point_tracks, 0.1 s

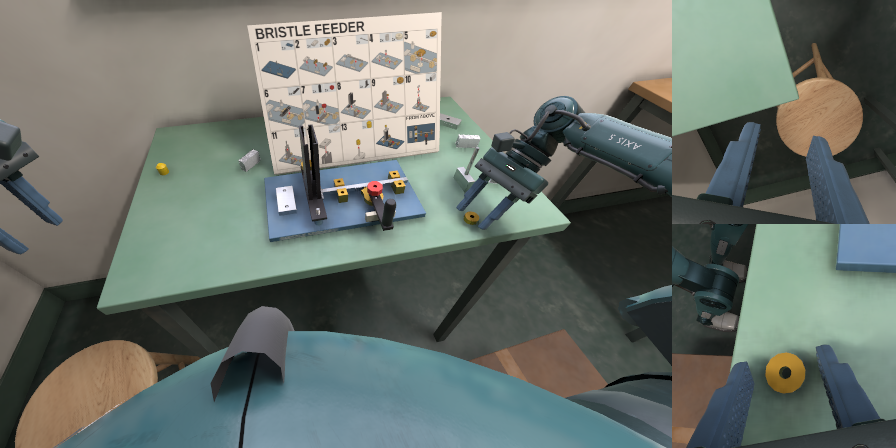R 277 -20 586, -49 75 44, -50 -66 56, 47. L -371 6 355, 0 64 77, -32 73 -61, 36. Base. Head -12 50. Camera 1257, 0 -64 -77
0: (519.0, 163.0, 0.533)
1: (486.3, 224.3, 0.567)
2: (460.5, 202.9, 0.605)
10: (-77.6, 144.4, 0.263)
11: (6.5, 246.0, 0.338)
12: (50.5, 212.1, 0.372)
base: (0.000, 0.000, 0.000)
head: (-0.210, 0.871)

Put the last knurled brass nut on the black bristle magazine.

0: (518.5, 164.3, 0.535)
1: (485.9, 225.4, 0.569)
2: (460.3, 203.9, 0.607)
10: (-77.8, 144.5, 0.263)
11: (6.4, 246.1, 0.338)
12: (50.4, 212.1, 0.372)
